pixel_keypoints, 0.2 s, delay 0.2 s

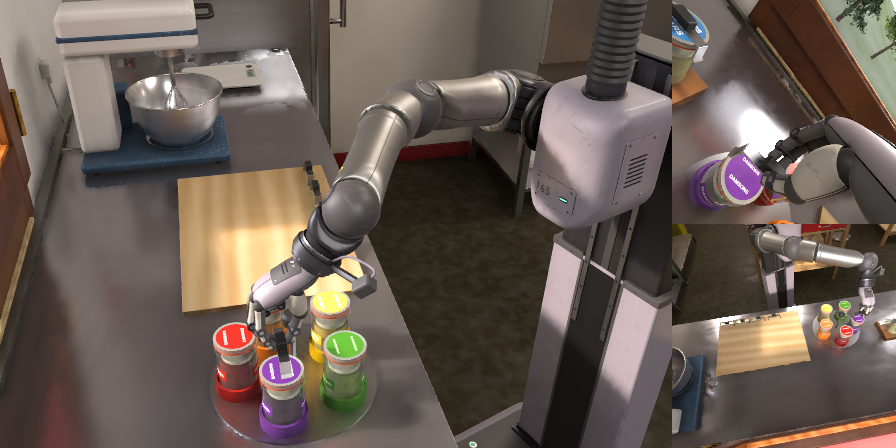R -72 147 935, 1 83 55, -98 12 -16, 9, tips 13 28 104, 20 50 105, 6 50 106, -8 36 47. Base. Camera 1658, 0 -84 -55

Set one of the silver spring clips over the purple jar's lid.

R437567503450675502434679503t501512496i499494498m500493497r500500500 B500500500
